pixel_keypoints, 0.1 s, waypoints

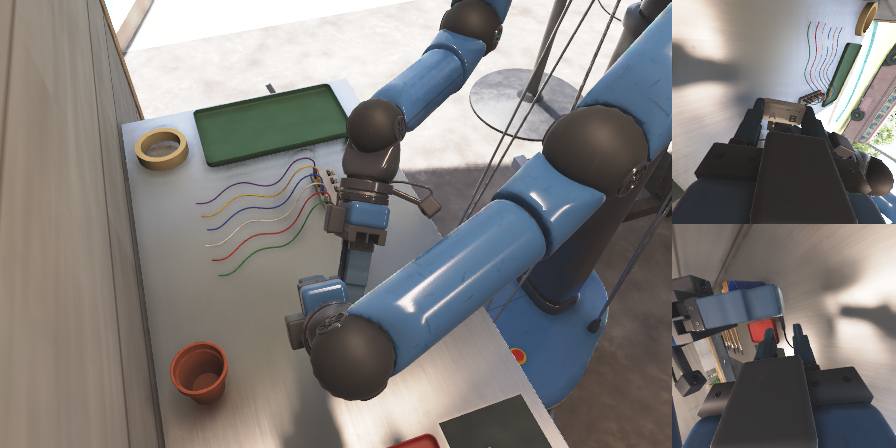R 18 94 724, -16 99 3, -18 -6 98, 26. L -27 107 708, -18 -5 98, -19 -98 -9, 54. Camera 729, 0 -65 -76

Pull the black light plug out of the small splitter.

R524480502515620501508609501 L495655500474586501483658500
